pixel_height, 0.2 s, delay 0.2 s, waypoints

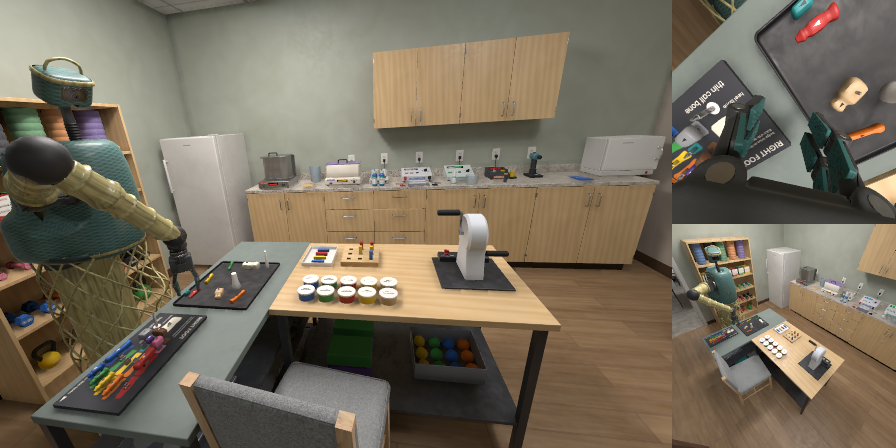R -660 604 1029, 0 100 -1, 87 0 49, 59. Base. Camera 712, -2 33 94, 100 6 0

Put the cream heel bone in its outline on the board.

R206275108500476500500 B500500500
